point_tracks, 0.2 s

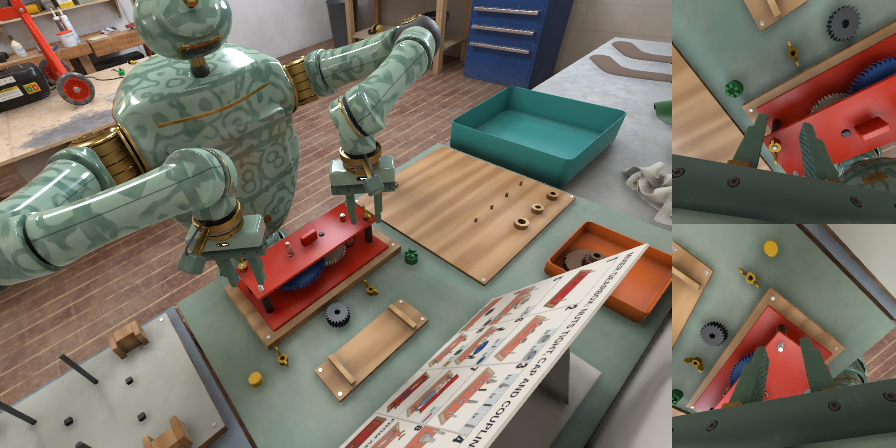R -154 92 598, 12 73 67, -99 10 7, 36. L 58 -15 678, 12 74 67, -99 6 11, 36. Base. Camera 585, -12 -74 -66
0: (222.4, 225.8, 0.518)
1: (261.7, 275.1, 0.596)
2: (230.1, 278.0, 0.600)
10: (360.4, 163.1, 0.598)
11: (350.4, 216.2, 0.681)
12: (379.1, 214.5, 0.674)
base: (0.000, 0.000, 0.000)

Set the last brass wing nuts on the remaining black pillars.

0: (229.2, 243.2, 0.493)
1: (269.6, 290.2, 0.574)
2: (236.2, 298.1, 0.571)
10: (359.9, 174.6, 0.580)
11: (350.1, 229.4, 0.659)
12: (379.1, 224.6, 0.659)
